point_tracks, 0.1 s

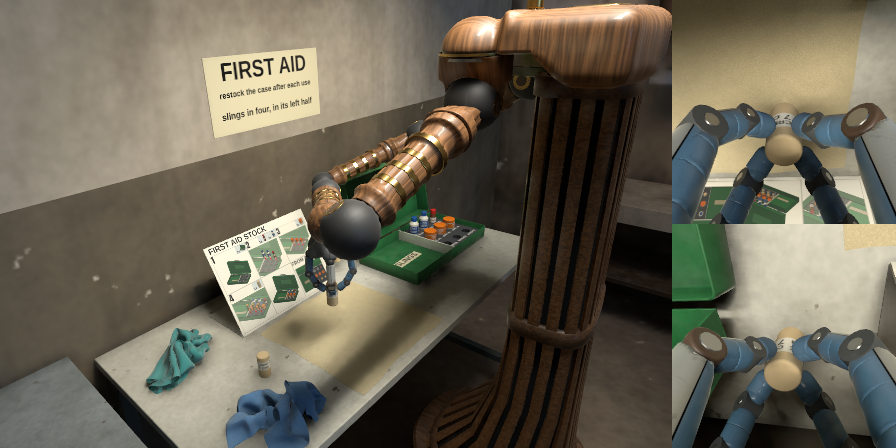R -1 91 1786, 16 84 53, -99 13 10, 28, tips 0 -22 178, 23 0 178, 0 25 178, -24 0 178. L -12 179 1328, 5 92 40, 3 40 -92, 28, tips 0 23 178, 23 -1 178, 0 -24 178, -24 0 178. Base. Camera 1678, -5 -92 -40
0: (329.7, 220.5, 1.723)
1: (340.8, 245.5, 1.783)
2: (328.8, 247.0, 1.788)
3: (0.000, -0.022, 0.178)
4: (0.023, 0.000, 0.178)
5: (0.000, 0.025, 0.178)
6: (-0.024, 0.000, 0.178)
10: (328.6, 247.7, 1.281)
11: (331.1, 289.0, 1.307)
12: (330.7, 280.4, 1.350)
13: (0.000, 0.023, 0.178)
14: (0.023, -0.001, 0.178)
15: (0.000, -0.024, 0.178)
16: (-0.024, 0.000, 0.178)
base: (0.000, 0.000, 0.000)

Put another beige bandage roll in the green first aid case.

0: (332.6, 216.3, 1.695)
1: (341.9, 242.1, 1.756)
2: (333.5, 243.2, 1.760)
3: (0.000, -0.011, 0.172)
4: (0.003, 0.000, 0.167)
5: (0.000, 0.006, 0.168)
6: (-0.005, 0.000, 0.168)
10: (328.5, 247.7, 1.281)
11: (331.0, 287.6, 1.313)
12: (330.7, 281.7, 1.343)
13: (0.000, 0.015, 0.174)
14: (0.011, -0.001, 0.171)
15: (-0.001, -0.009, 0.170)
16: (-0.012, -0.001, 0.172)
